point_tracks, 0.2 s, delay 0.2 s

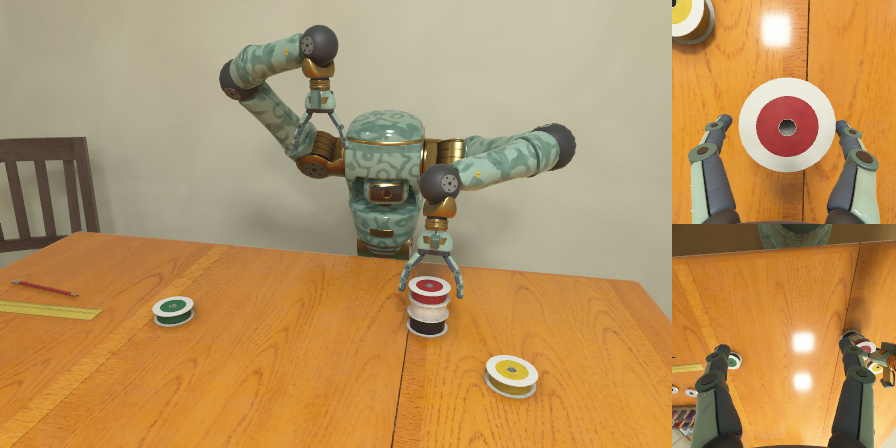R -29 -151 892, 0 94 35, 98 8 -20, 83, tips 0 -50 96, 0 49 97. L 155 107 777, -8 100 1, -96 -8 26, 82, tips 0 47 96, 0 -46 97. Camera 1197, 0 -94 -34
0: (318.7, 75.7, 0.851)
1: (293.2, 141.4, 0.903)
2: (346.4, 143.6, 0.882)
3: (0.000, -0.050, 0.096)
4: (0.000, 0.049, 0.097)
10: (436.1, 215.4, 0.775)
11: (398.5, 284.8, 0.790)
12: (462.0, 292.3, 0.763)
13: (0.000, 0.047, 0.096)
14: (0.000, -0.046, 0.097)

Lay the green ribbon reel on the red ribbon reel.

0: (305.3, 87.0, 0.845)
1: (279.7, 152.6, 0.895)
2: (333.0, 155.4, 0.873)
10: (442.3, 194.9, 0.770)
11: (404.1, 265.0, 0.785)
12: (468.7, 272.0, 0.758)
13: (0.000, 0.050, 0.096)
14: (0.000, -0.049, 0.097)
